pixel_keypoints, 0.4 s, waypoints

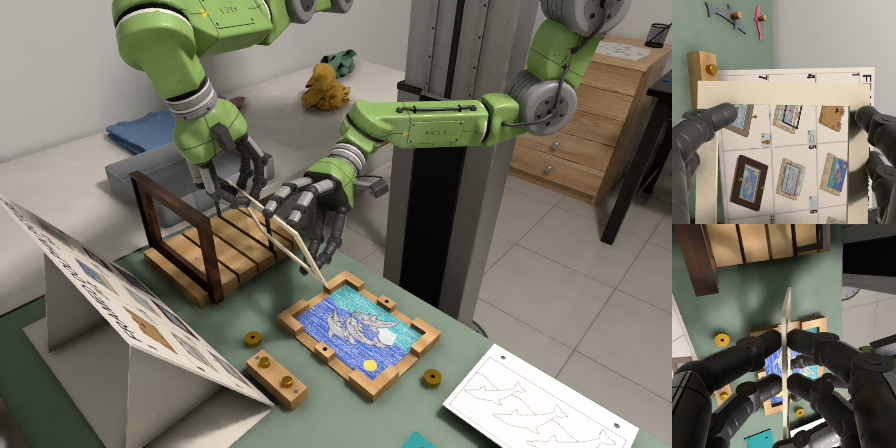R -139 -49 705, 24 65 72, 72 -62 32, 1, tips 18 -8 146, 18 9 146, -18 9 146, -18 -8 146. L -53 27 695, -42 77 -48, -30 -62 -73, 84, tips 19 59 149, 18 -41 148, -18 -71 146, -18 70 147. Base. Camera 610, 0 -82 -58

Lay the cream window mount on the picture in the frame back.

R370352500397460498414440503t500494501i500505500m500505501r500495501 L497437500451498508473552493t500496501i500500500m500522505r500480504
